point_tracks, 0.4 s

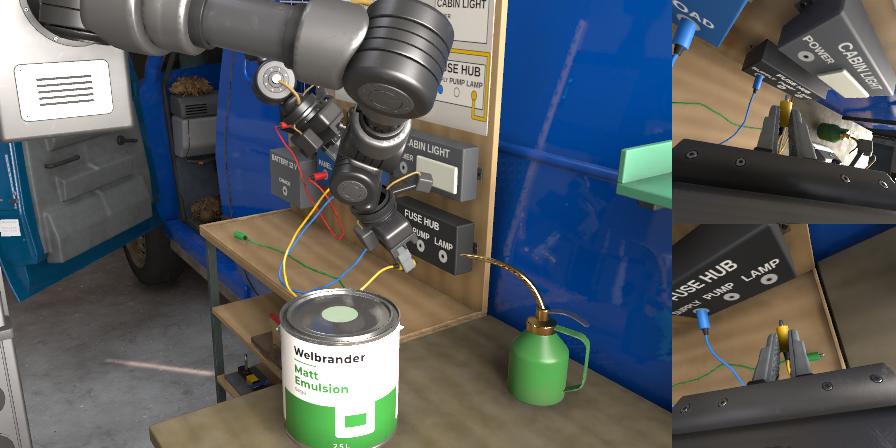R 112 60 1168, 39 65 66, 46 48 -75, 12. L 38 -96 1241, 69 70 18, 49 -28 -82, 12. Base. Camera 1387, -1 -95 -33
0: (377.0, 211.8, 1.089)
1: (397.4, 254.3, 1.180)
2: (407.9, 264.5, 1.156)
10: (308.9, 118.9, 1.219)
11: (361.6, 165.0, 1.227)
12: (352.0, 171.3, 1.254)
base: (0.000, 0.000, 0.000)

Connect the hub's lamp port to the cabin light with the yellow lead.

0: (398.5, 212.9, 1.106)
1: (417.9, 253.2, 1.197)
2: (425.1, 259.5, 1.183)
10: (331.0, 119.4, 1.237)
11: (383.0, 164.1, 1.244)
12: (377.5, 168.3, 1.261)
